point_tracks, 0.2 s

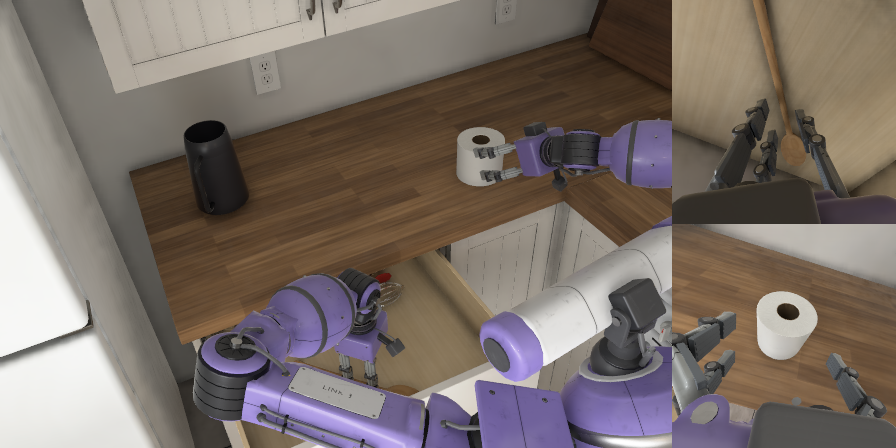R 384 -162 1451, -36 -8 93, 87 -38 31, 128. L 60 309 1296, 9 76 64, 40 -62 67, 36. Camera 1119, -10 -76 -64
0: (537.0, 151.0, 1.339)
1: (476.5, 163.4, 1.428)
2: (527.7, 141.3, 1.473)
10: (360.4, 336.0, 1.219)
11: (369.3, 363.4, 1.315)
12: (359.2, 384.6, 1.278)

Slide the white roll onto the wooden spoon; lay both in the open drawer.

0: (537.2, 151.1, 1.339)
1: (476.7, 163.5, 1.428)
2: (527.9, 141.4, 1.473)
10: (360.3, 335.8, 1.219)
11: (369.3, 363.1, 1.315)
12: (359.1, 384.4, 1.277)
